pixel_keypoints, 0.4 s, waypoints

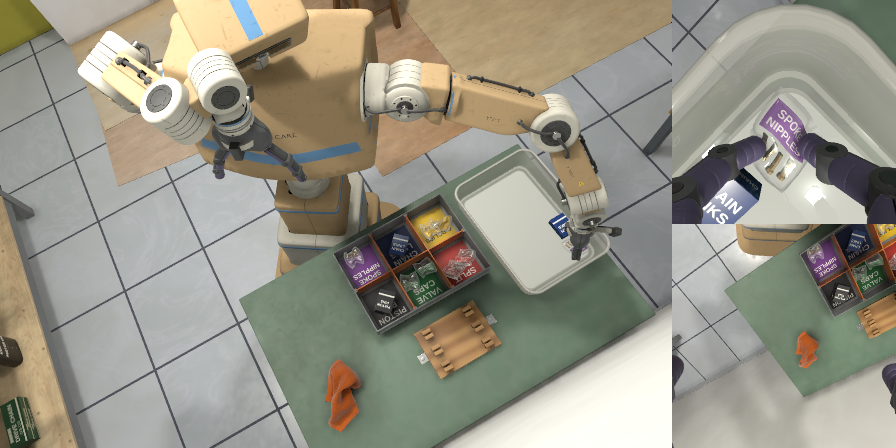R -133 -87 947, 12 45 88, 99 5 -16, 126, tips 0 -74 146, 0 74 147. L 630 56 1428, 28 39 88, -22 91 -34, 20, tips 0 17 147, 0 -20 147. Base. Camera 1440, -13 -37 -92

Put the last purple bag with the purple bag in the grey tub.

R404363500 L742504501736536503736526499t500491498i500511498 B500500500
